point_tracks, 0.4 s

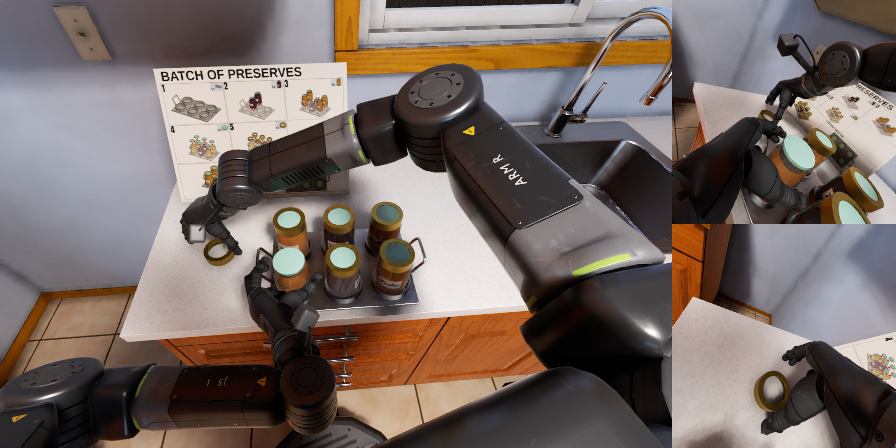R -253 40 651, 0 65 76, -94 -26 21, 92, tips 15 -7 125, 24 100 126, 7 101 126, -10 40 66, -21 39 60. L -85 88 567, 25 -47 85, 97 20 -17, 86, tips 15 4 125, 24 -97 126, 6 -97 126, -10 -40 66, -21 -39 59. Base. Head -20 50. Camera 566, 0 -64 -76
0: (193.7, 201.8, 0.559)
1: (236.9, 249.5, 0.639)
2: (190.6, 234.8, 0.663)
3: (0.015, -0.007, 0.125)
4: (0.024, 0.100, 0.126)
5: (0.007, 0.101, 0.126)
6: (-0.010, 0.040, 0.066)
7: (-0.021, 0.039, 0.060)
10: (258.3, 319.6, 0.465)
11: (316.3, 278.0, 0.558)
12: (261.3, 264.8, 0.576)
13: (0.015, 0.004, 0.125)
14: (0.024, -0.097, 0.126)
15: (0.006, -0.097, 0.126)
16: (-0.010, -0.040, 0.066)
17: (-0.021, -0.039, 0.059)
base: (0.000, 0.000, 0.000)
head: (-0.350, 0.867)

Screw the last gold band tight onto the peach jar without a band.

0: (194.3, 202.3, 0.560)
1: (237.3, 249.9, 0.639)
2: (191.2, 235.1, 0.664)
10: (265.2, 330.9, 0.477)
11: (316.7, 278.5, 0.565)
12: (260.4, 269.4, 0.577)
